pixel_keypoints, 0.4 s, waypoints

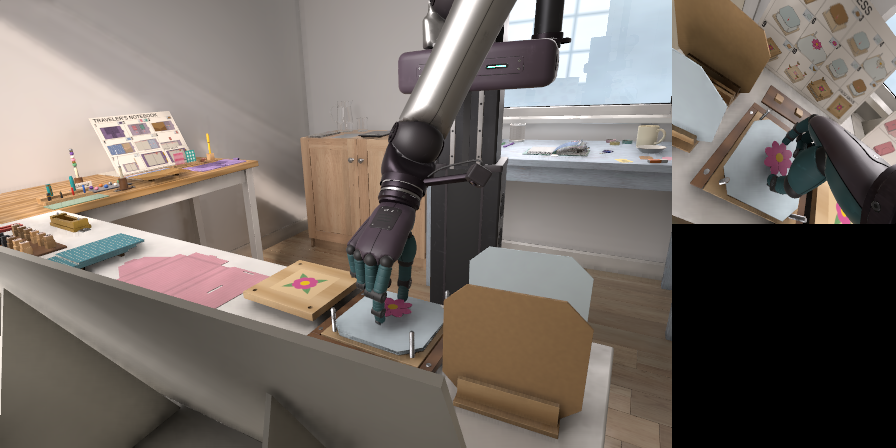R 77 110 575, 6 95 32, -57 29 -76, 33, tips 16 13 125, 15 79 126, 7 43 71, -10 41 62, -22 40 57. Base. Camera 331, -6 -95 -31

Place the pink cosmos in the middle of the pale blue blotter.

R551503504561611507543639501t500499500i500501500m500500501r500500501l500500500 B500500500
